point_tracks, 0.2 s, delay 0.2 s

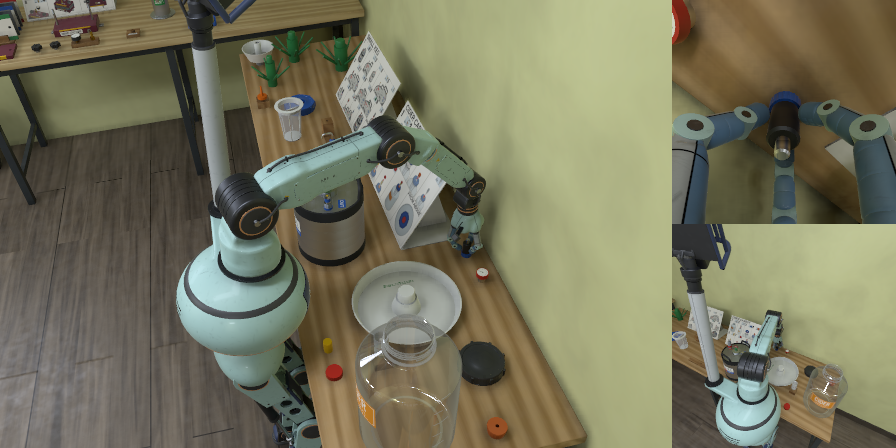R 398 65 1999, 12 72 68, -50 -55 67, 29, tips 0 -22 146, 19 11 147, -19 11 146. Base. Camera 1460, -6 -74 -67
0: (466.6, 215.7, 1.917)
1: (471.1, 249.0, 1.983)
2: (461.1, 239.9, 2.015)
3: (0.000, -0.022, 0.146)
4: (0.019, 0.011, 0.147)
5: (-0.019, 0.011, 0.146)
base: (0.000, 0.000, 0.000)

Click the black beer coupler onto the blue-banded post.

0: (466.6, 215.7, 1.917)
1: (468.9, 247.0, 1.990)
2: (463.3, 241.8, 2.008)
3: (0.000, -0.014, 0.144)
4: (0.008, 0.005, 0.142)
5: (-0.008, 0.005, 0.142)
